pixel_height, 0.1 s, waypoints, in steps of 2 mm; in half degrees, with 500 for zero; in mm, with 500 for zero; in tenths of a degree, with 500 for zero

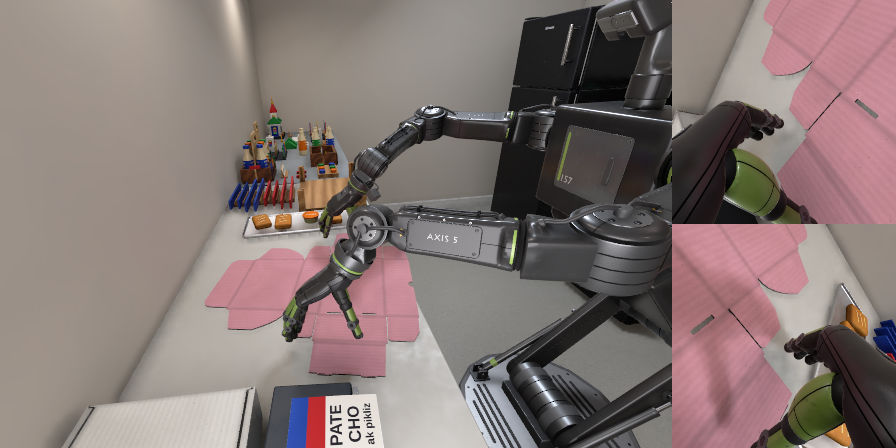R 4 431 840, 11 96 25, -99 13 -5, 96, tips 15 -12 123, 21 106 124, 4 106 125, -13 107 122, -28 104 102. L -40 426 434, 6 97 -24, 96 -12 -24, 96, tips 15 12 123, 21 -106 124, 4 -106 125, -13 -107 122, -28 -104 102. Base. Camera 1312, -2 44 90, 100 5 0

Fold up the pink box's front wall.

R345235429 L329342431501498500500 B500500500
